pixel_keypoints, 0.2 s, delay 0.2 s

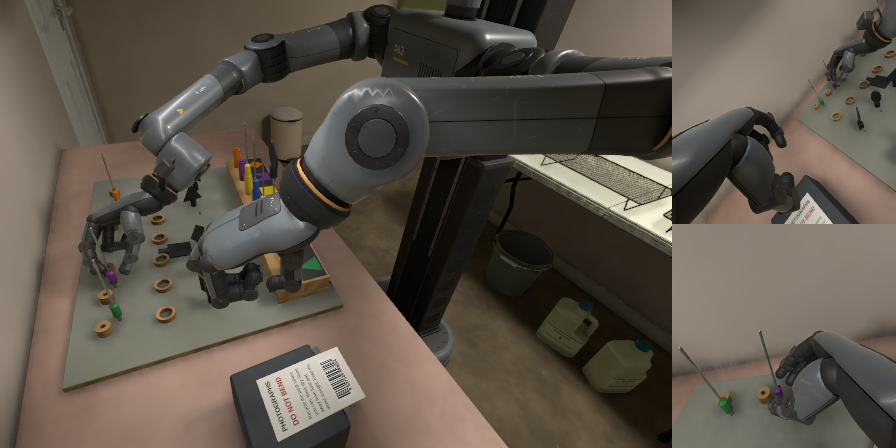R -378 70 576, -1 99 -12, -99 -3 -11, 25, tips 17 26 124, 25 67 125, 6 67 125, -13 40 66. L -93 73 372, -10 79 60, 98 -2 19, 20, tips 17 -21 108, 26 -72 109, 6 -44 74, -13 -40 66. Base. Camera 1315, 10 -79 -60

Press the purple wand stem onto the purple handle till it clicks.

R281465498284569497267569500t500508500i499490500m500490500r500500499 L407461500434597501393600499t500501501i500500499m500500500r500500500 B500500500
